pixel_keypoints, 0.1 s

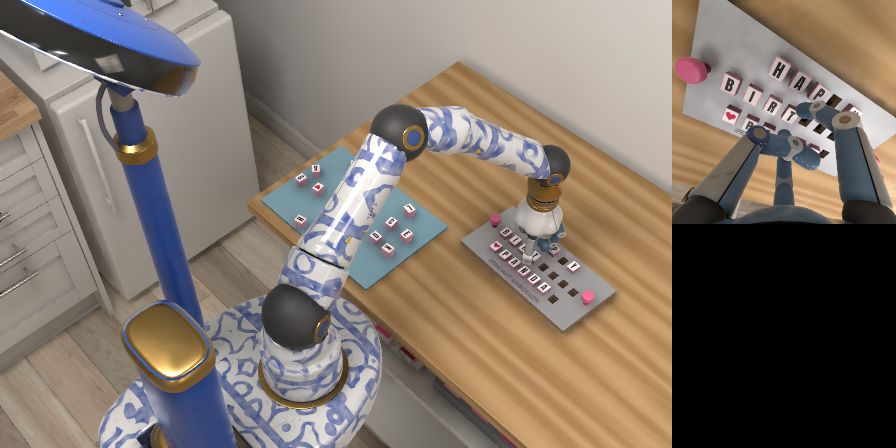R 395 48 1857, 4 61 79, 61 61 -50, 36, tips 0 29 102, 21 12 147, -21 13 147. Base. Camera 1513, -5 -64 -76

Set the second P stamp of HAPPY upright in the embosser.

R700470494681512495704540493t500500499i500500500m500500500 B500500500
